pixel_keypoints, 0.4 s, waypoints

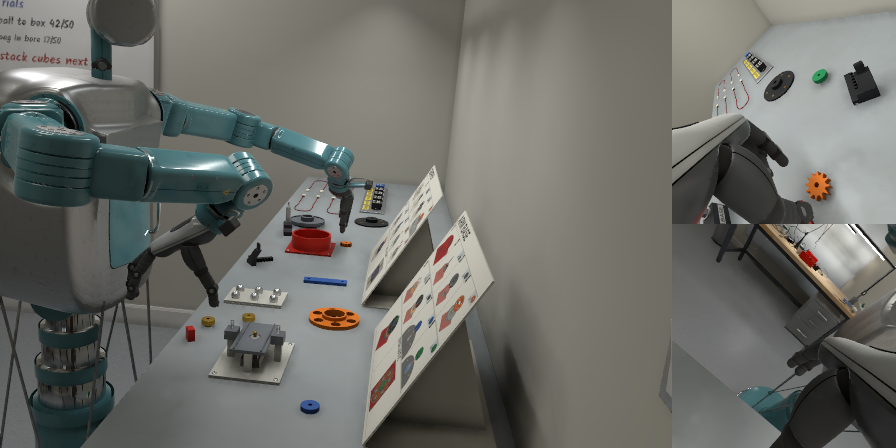R -258 117 1055, -7 97 24, -99 -9 9, 96, tips 15 -19 119, 21 113 120, 4 113 122. L 23 4 1923, -7 97 24, -13 23 -96, 30, tips 15 -15 124, 15 -78 126, 6 -43 74. Base. Camera 533, 7 -97 -24

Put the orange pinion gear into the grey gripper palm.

R338499500t500500500i500500499m500500500 L512464508509528508509521508t500499500i500500500m500500500 B500500500
